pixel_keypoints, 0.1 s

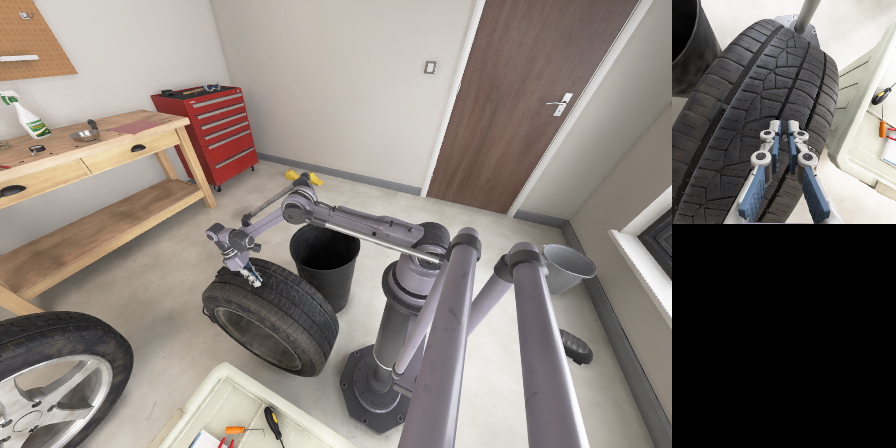R -300 215 848, 39 79 47, 3 50 -87, 8. Camera 1396, 0 -76 -64

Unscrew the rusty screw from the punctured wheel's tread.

R401551506421582500420587512
